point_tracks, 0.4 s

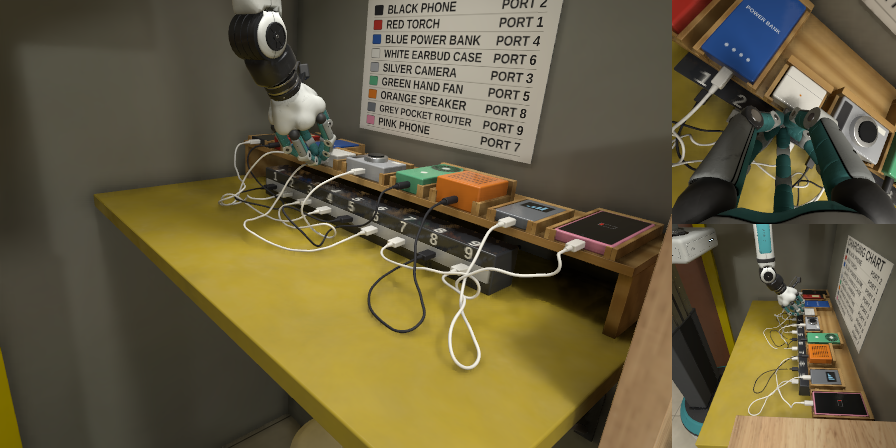R -35 -136 894, 33 60 73, 43 59 -68, 9, tips 0 -12 146, 10 -3 144, 6 10 146, -9 10 146, -13 -4 146. Base. Camera 300, 5 -94 -34
0: (291.6, 102.9, 0.806)
1: (313.6, 148.5, 0.903)
2: (319.6, 155.7, 0.884)
3: (0.000, -0.012, 0.146)
4: (0.010, -0.003, 0.144)
5: (0.006, 0.010, 0.146)
6: (-0.009, 0.010, 0.146)
7: (-0.013, -0.004, 0.146)
base: (0.000, 0.000, 0.000)

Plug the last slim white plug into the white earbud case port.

0: (291.5, 101.3, 0.805)
1: (313.2, 145.9, 0.905)
2: (320.8, 155.0, 0.880)
3: (0.000, -0.016, 0.147)
4: (0.014, -0.005, 0.147)
5: (0.009, 0.012, 0.147)
6: (-0.009, 0.013, 0.147)
7: (-0.015, -0.005, 0.147)
